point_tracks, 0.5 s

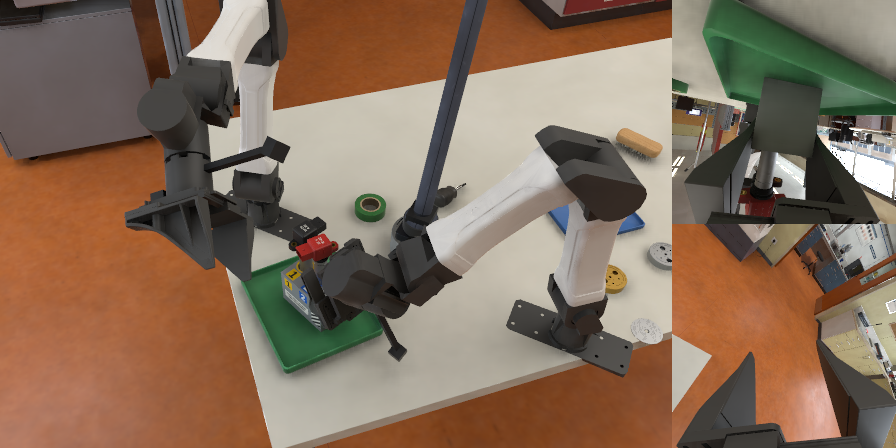R -124 48 722, 14 94 -32, -39 -25 -89, 75. L -12 124 1036, -57 -9 82, -74 49 -47, 60. Camera 895, 1 -69 -73
0: (218.6, 169.6, 0.761)
1: (248.2, 271.9, 0.765)
2: (203.8, 256.1, 0.680)
10: (372.8, 313.1, 0.938)
11: (309.1, 311.8, 1.017)
12: (345.2, 285.3, 1.054)

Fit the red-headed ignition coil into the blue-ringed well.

10: (374.8, 315.2, 0.934)
11: (307.2, 316.3, 1.010)
12: (349.9, 285.0, 1.054)
